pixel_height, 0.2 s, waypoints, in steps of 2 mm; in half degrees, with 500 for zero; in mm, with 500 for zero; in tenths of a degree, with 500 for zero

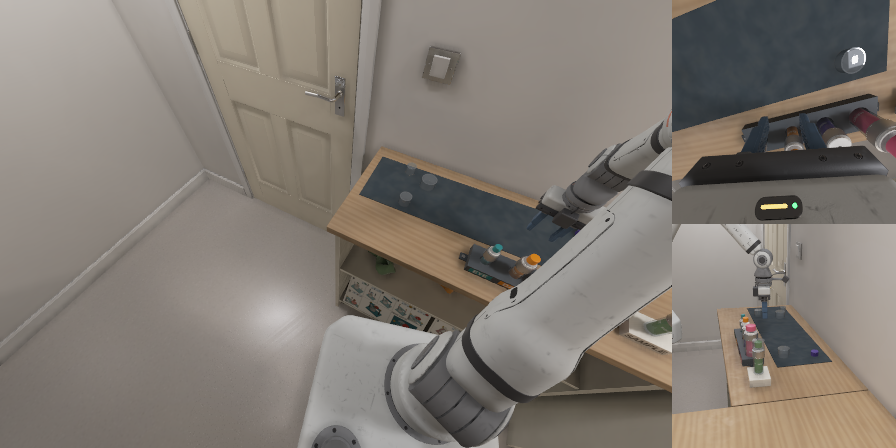R 528 577 372, 1 100 2, 77 0 -63, 44. Base. Camera 1569, 0 83 56, 100 0 0

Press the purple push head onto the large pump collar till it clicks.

R558226491501501499500 B500500500
